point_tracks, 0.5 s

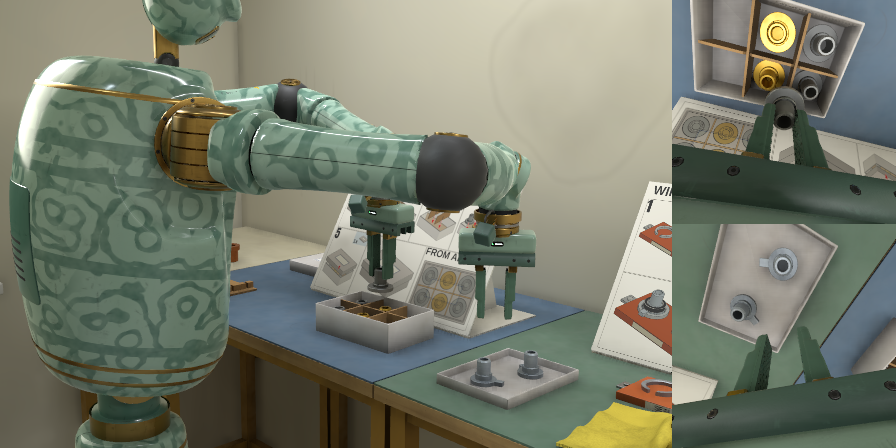R 239 129 1297, 0 98 19, -99 -3 16, 29. L 79 82 1513, 0 98 20, -70 -14 70, 20. Base. Camera 471, 0 -98 -19
0: (496.2, 230.7, 1.274)
1: (510.1, 309.5, 1.293)
2: (477.1, 308.0, 1.301)
10: (381.2, 202.3, 1.489)
11: (371.7, 267.4, 1.528)
12: (388.7, 271.6, 1.499)
base: (0.000, 0.000, 0.000)

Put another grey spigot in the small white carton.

0: (496.1, 230.7, 1.274)
1: (509.9, 309.4, 1.293)
2: (476.9, 307.9, 1.301)
10: (408.8, 213.4, 1.431)
11: (400.9, 281.4, 1.465)
12: (415.3, 284.8, 1.443)
base: (0.000, 0.000, -0.001)
